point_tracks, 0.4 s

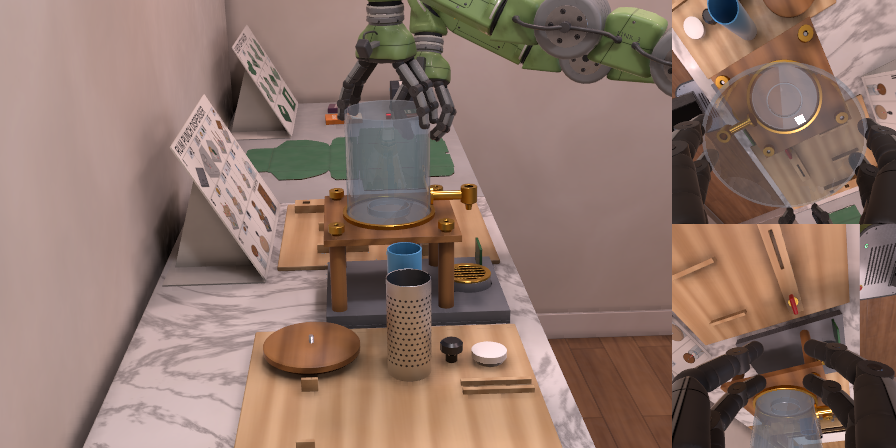R 161 -172 1766, -7 100 2, 95 7 -30, 36, tips 18 -26 146, 18 26 146, -18 26 146, -18 -26 146. L 85 -178 1528, 4 93 36, -87 -14 48, 126, tips 19 75 145, 18 -73 146, -18 -72 146, -18 73 146. Base. Camera 697, -4 -94 -35
0: (424.9, 67.8, 1.763)
1: (405.8, 130.9, 1.774)
2: (434.9, 132.2, 1.757)
3: (0.018, -0.026, 0.146)
4: (0.018, 0.026, 0.146)
5: (-0.018, 0.026, 0.146)
6: (-0.018, -0.026, 0.146)
10: (385.0, 40.0, 1.486)
11: (347.8, 110.1, 1.563)
12: (427.8, 117.7, 1.493)
13: (0.019, 0.075, 0.145)
14: (0.018, -0.073, 0.146)
15: (-0.018, -0.072, 0.146)
16: (-0.018, 0.073, 0.146)
base: (0.000, 0.000, 0.000)

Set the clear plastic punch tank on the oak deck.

0: (426.1, 97.6, 1.771)
1: (412.2, 160.6, 1.772)
2: (435.5, 161.1, 1.764)
3: (0.018, -0.025, 0.147)
4: (0.018, 0.025, 0.147)
5: (-0.018, 0.025, 0.147)
6: (-0.018, -0.025, 0.147)
10: (385.1, 41.0, 1.486)
11: (347.8, 110.9, 1.564)
12: (427.8, 118.7, 1.494)
13: (0.019, 0.077, 0.145)
14: (0.018, -0.077, 0.145)
15: (-0.018, -0.076, 0.146)
16: (-0.018, 0.076, 0.146)
